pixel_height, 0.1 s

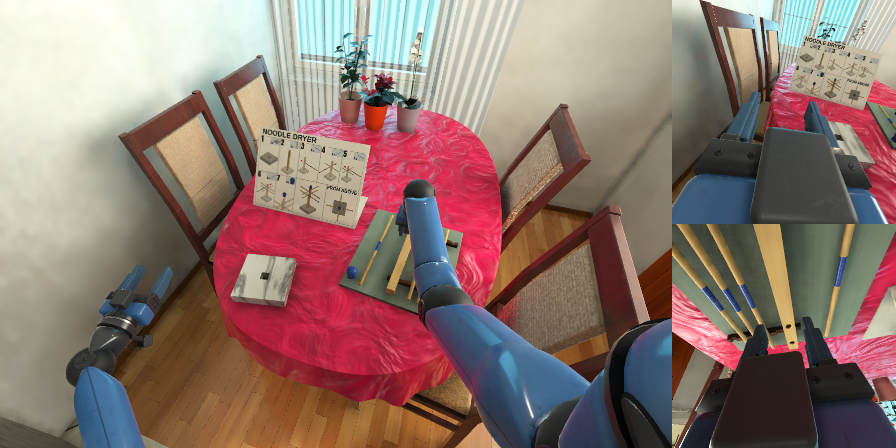R 237 707 671, 13 95 28, -91 0 41, 49. L -444 613 451, 11 0 99, 99 0 -11, 62. Base. Head -14 45. Camera 813, 0 70 71, 100 0 0

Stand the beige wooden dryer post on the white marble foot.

R409236089500500500500 L155276183 B500500500
